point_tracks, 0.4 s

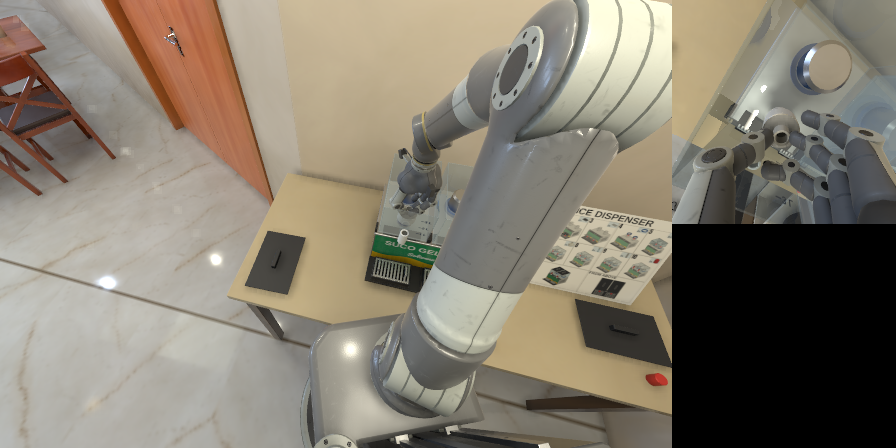R 227 -53 834, 6 54 84, 94 -30 13, 18, tips 0 -25 177, 30 31 178, 0 16 178, -30 -16 152. Base. Camera 921, 0 -57 -82
0: (417.8, 178.7, 0.734)
1: (404.3, 207.4, 0.832)
2: (415.7, 203.7, 0.837)
3: (0.000, -0.025, 0.177)
4: (0.030, 0.031, 0.178)
5: (0.000, 0.016, 0.178)
6: (-0.030, -0.016, 0.152)
base: (0.000, 0.000, 0.000)

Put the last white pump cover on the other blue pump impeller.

0: (417.0, 180.9, 0.739)
1: (406.0, 208.4, 0.839)
2: (412.9, 206.1, 0.842)
3: (0.000, -0.017, 0.174)
5: (0.000, 0.006, 0.174)
